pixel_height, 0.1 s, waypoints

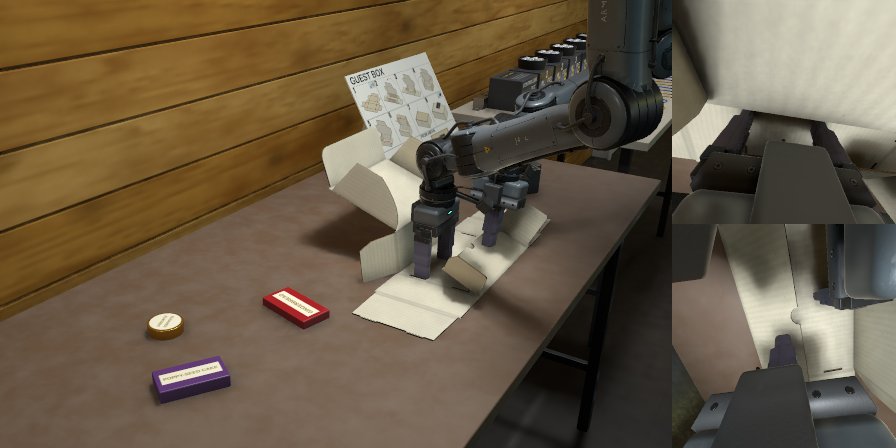R 302 569 1254, -13 98 -13, -83 -3 56, 0. L 189 596 1207, 0 100 0, 56 0 83, 83. Base. Camera 611, 0 39 92, 100 -1 0

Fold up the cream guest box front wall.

R509226076500500500501 L434266006500501500501 B500500500
